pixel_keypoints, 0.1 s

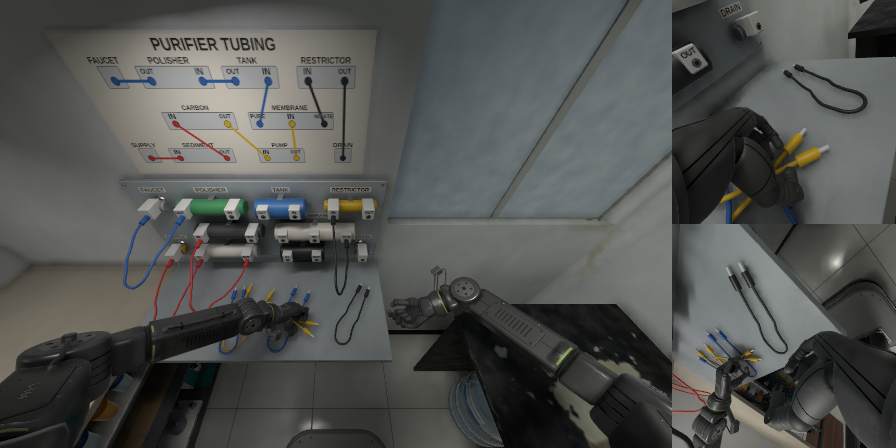R 143 234 618, -100 -4 -8, -8 75 66, 14, tips 14 20 90, 14 59 91, 5 36 62, -8 34 56, -18 33 50. L -111 322 708, 28 81 51, -56 57 -60, 14, tips 14 -21 90, 14 -59 92, 6 -36 62, -8 -34 55, -18 -33 50. Base. Head 0 44. Camera 747, 0 -72 -69

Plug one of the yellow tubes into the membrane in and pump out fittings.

R592625500552621505549628496t500499500i500500500m500500500r500500500l501500500 L461628475469667491476654491t500501500i500500500m500500500r500500500l500500500 B500500500 E500500
